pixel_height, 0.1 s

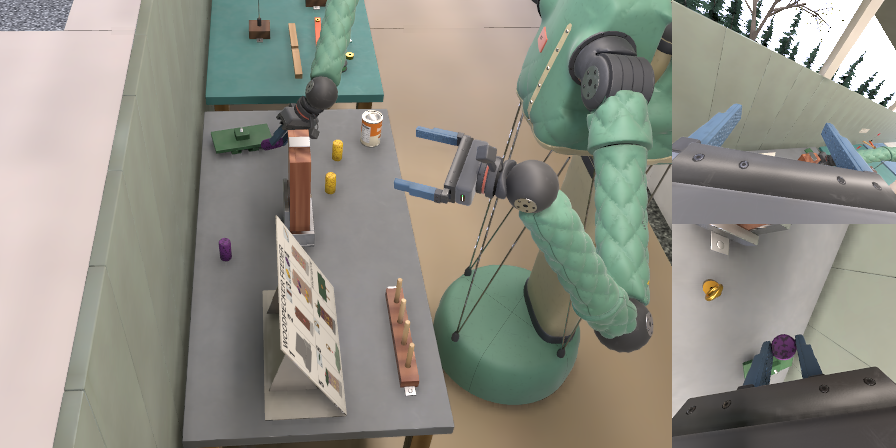R -107 1357 1637, -57 82 0, -69 -48 -55, 31. L 169 836 973, -92 7 38, 36 -22 91, 110. Camera 1527, 3 72 69, 100 -4 0

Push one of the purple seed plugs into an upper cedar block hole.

R291139186512488508495 L411157691500500500500
